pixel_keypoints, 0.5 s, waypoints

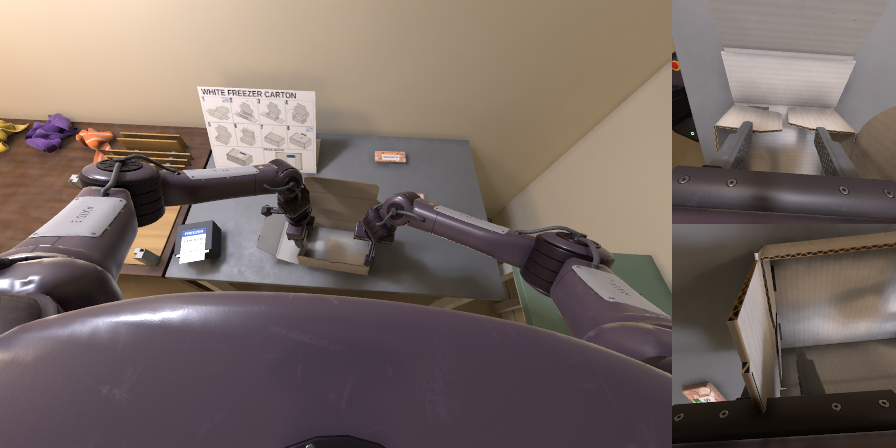R 111 46 819, 2 21 98, -99 -15 6, 25. L -107 35 828, 0 45 89, 18 -88 44, 68. Base. Camera 837, 0 -46 -89

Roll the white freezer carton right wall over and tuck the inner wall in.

R537508508541520506524517507 L462487504470494506463534500 B500500501
